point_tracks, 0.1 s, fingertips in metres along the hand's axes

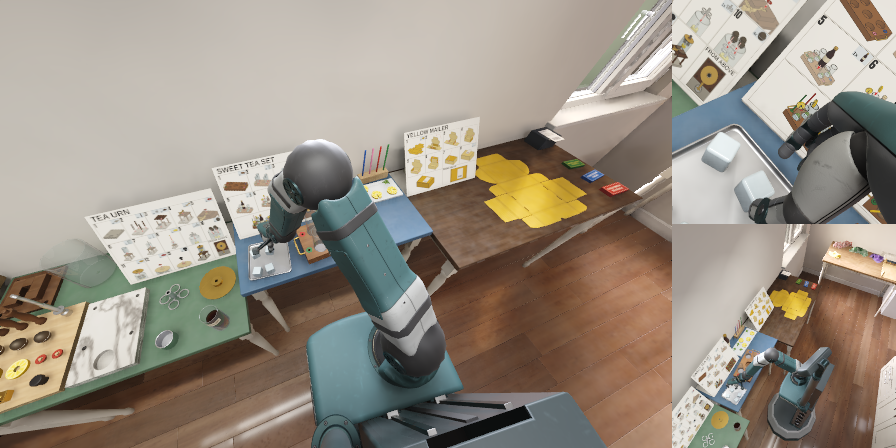R -259 75 846, -16 64 75, -54 -70 47, 29, tips 15 16 124, 15 78 125, 6 44 74. Base. Head -13 53. Camera 798, 0 -61 -80
0: (263.8, 222.5, 0.756)
1: (268.8, 247.7, 0.835)
2: (263.6, 238.1, 0.858)
3 thumb: (0.015, 0.016, 0.124)
4 index: (0.015, 0.078, 0.125)
5 middle: (0.006, 0.044, 0.074)
base: (0.000, 0.000, 0.000)
head: (-0.232, 0.920)

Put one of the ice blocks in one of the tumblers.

0: (273.1, 223.9, 0.770)
1: (269.3, 248.6, 0.842)
2: (266.9, 237.9, 0.868)
5 middle: (0.006, 0.043, 0.074)
